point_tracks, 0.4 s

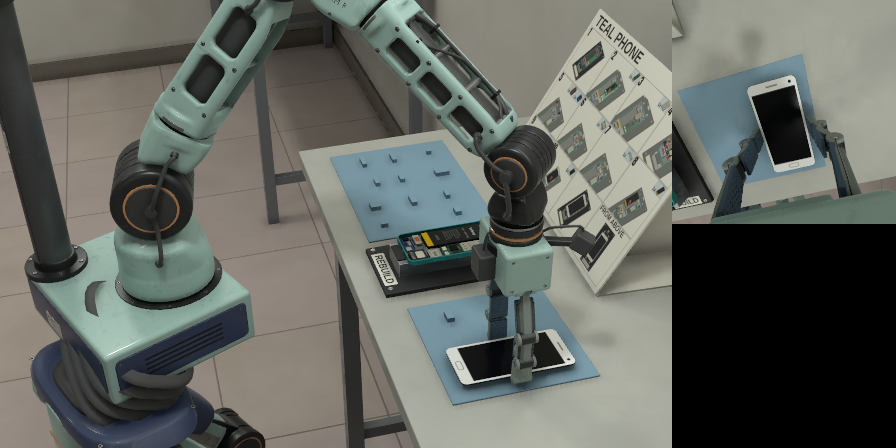R 226 162 1272, 5 83 55, 22 53 -82, 74. Base. Camera 862, -5 -84 -54
0: (512.5, 272.7, 1.206)
1: (495.4, 324.6, 1.311)
2: (521.9, 370.0, 1.233)
base: (0.000, 0.000, 0.000)

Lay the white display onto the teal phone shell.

0: (504.7, 239.6, 1.212)
1: (489.0, 294.8, 1.315)
2: (513.8, 336.3, 1.241)
